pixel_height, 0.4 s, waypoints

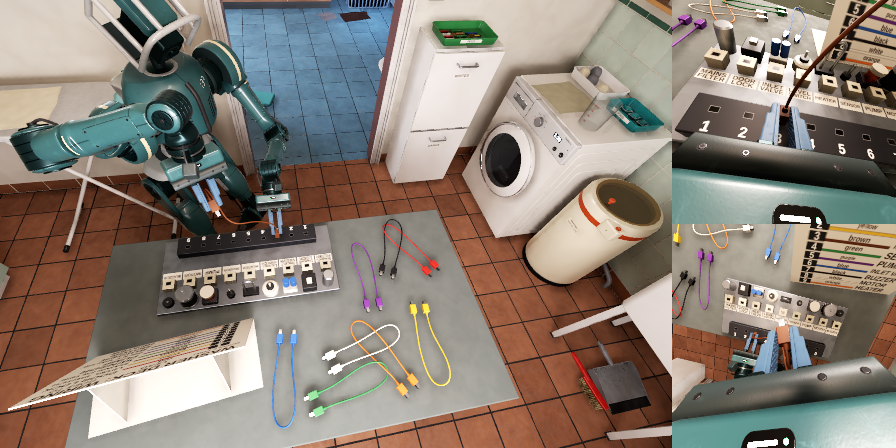R -240 573 442, 15 97 -20, -81 0 -59, 17. L -141 897 583, 15 49 -86, -98 1 -17, 13. Base. Camera 968, 5 82 57, 100 -6 0

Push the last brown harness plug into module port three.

R211201394500500500483 L277232054501500500487 B500500500
